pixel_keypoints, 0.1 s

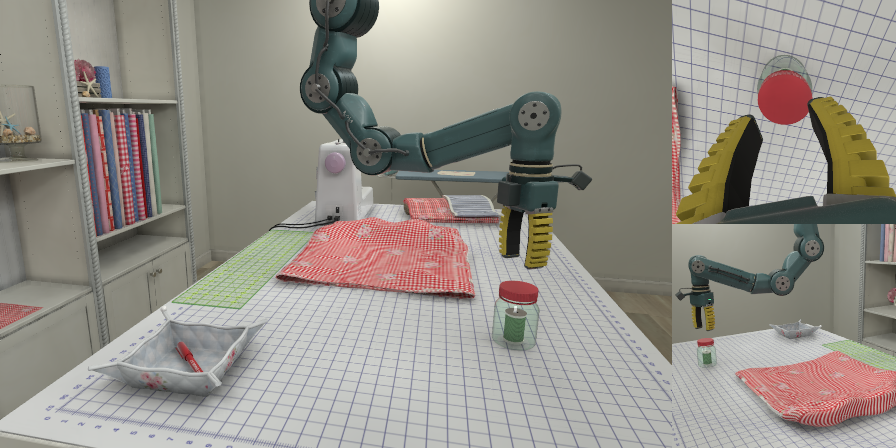R 310 58 771, 0 97 24, 27 23 -94, 45. Base. Camera 392, 0 -97 -24

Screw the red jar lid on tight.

R692422492673523490698537495 B500500500
